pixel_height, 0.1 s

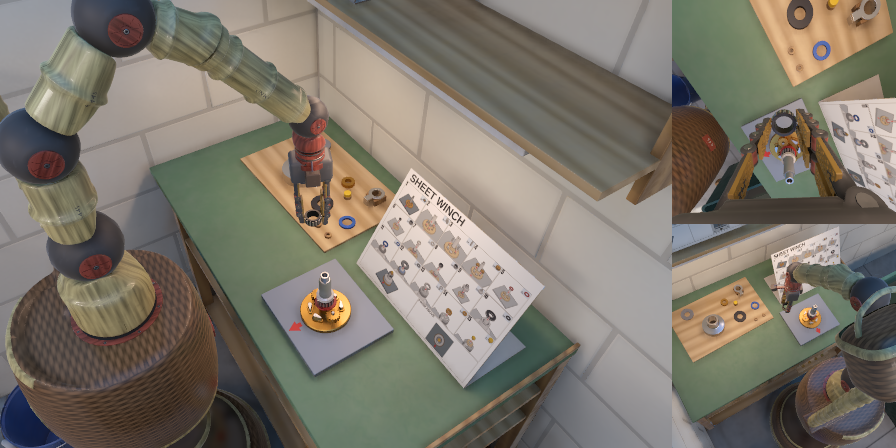R -55 902 900, 0 100 1, 99 0 16, 39. Base. Camera 1104, 0 72 69, 100 0 0

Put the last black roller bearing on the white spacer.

R316228210498500500491 B500500500
